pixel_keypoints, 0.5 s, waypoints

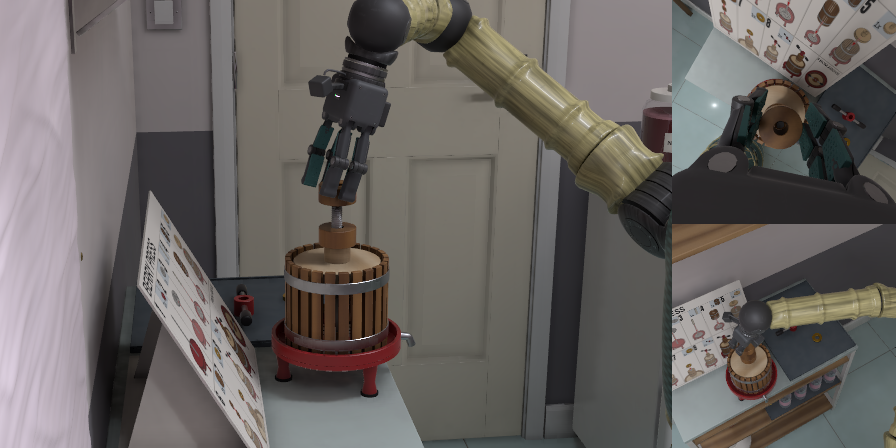R -8 -60 1575, -29 95 14, -42 -26 87, 52. Camera 685, 1 -96 -28

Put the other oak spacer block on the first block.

R518353507502482509484466504
